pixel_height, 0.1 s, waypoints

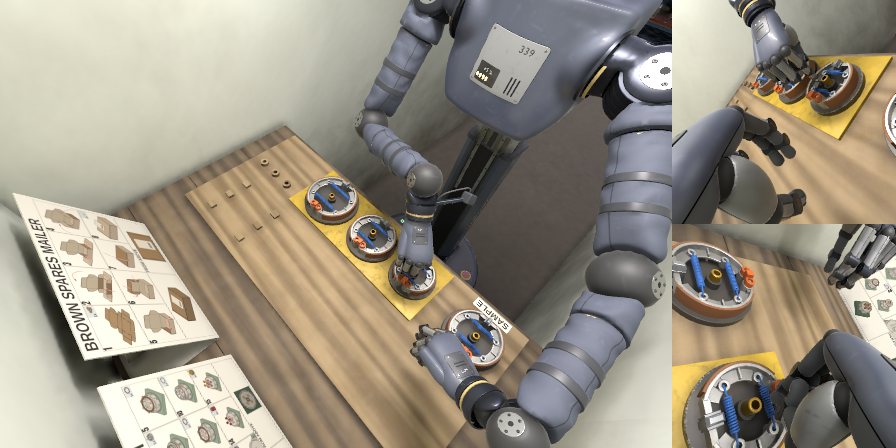R 213 706 345, -1 100 -3, -6 -3 -100, 0, tips 21 44 81, 17 48 125, 6 43 74, -10 40 67, -23 39 60. L 203 656 134, -17 97 17, 24 21 -95, 31, tips 15 -24 124, 24 -70 125, 7 -70 126, -10 -40 66, -22 -39 60. Base. Camera 800, 3 83 55, 100 -3 0

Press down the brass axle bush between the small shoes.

R415266085500500499500t500500500i500500500m500501501r500500501l500499500 L428354144500500500499t500500500i500501500m500500500r500500499l500500500
